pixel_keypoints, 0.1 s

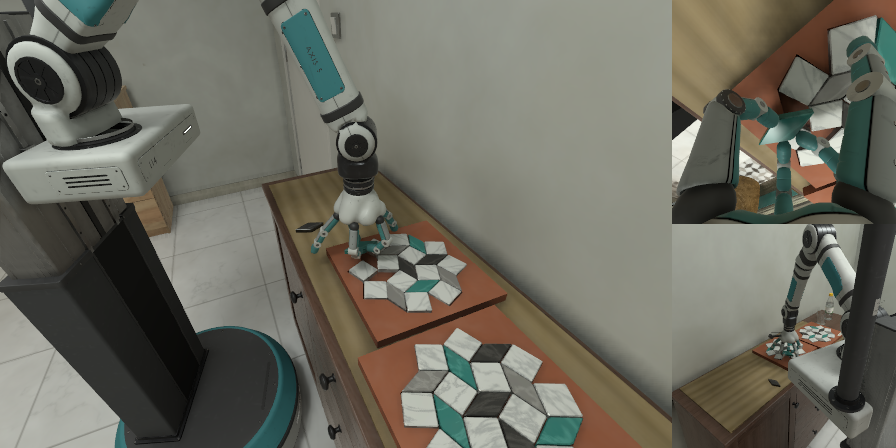R 56 52 712, 7 81 58, 33 53 -79, 29, tips 0 -23 132, 98 -32 140, 13 18 132, -13 18 132, -98 -32 140. Base. Camera 1315, -6 -82 -57

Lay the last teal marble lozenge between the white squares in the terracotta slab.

R535482453532543455540561460t500501498i500500500m499498499r501499499l500500500 B500500500
